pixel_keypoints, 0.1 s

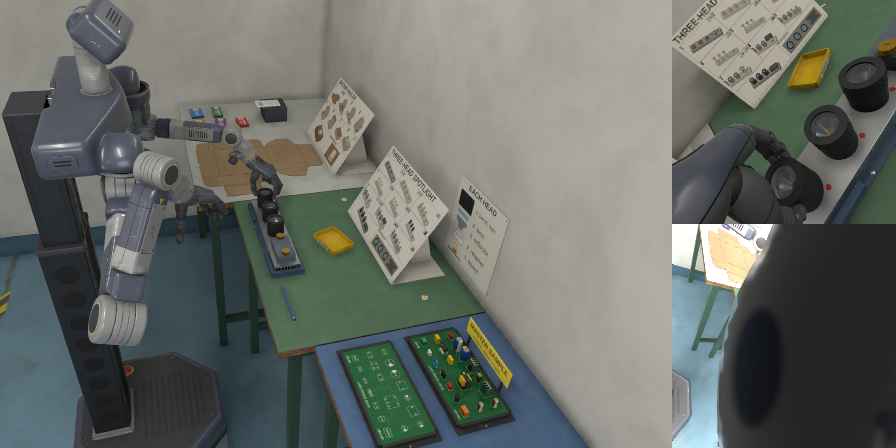R -328 3 1244, -6 81 58, 42 -50 76, 96, tips 15 -12 123, 21 106 124, 4 106 125, -13 107 122, -28 104 102. L -255 -109 1896, -7 82 57, -99 -11 4, 50, tips 15 -15 125, 23 -80 126, 6 -81 125, -10 -42 56, -22 -41 51. Base. Camera 1106, 7 -82 -57

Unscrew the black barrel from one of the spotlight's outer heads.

R356435500t500500500i500500500r500500500 L428410501421454496436453505t501489498i499505500m500505500r500499499l500499500 B500500500
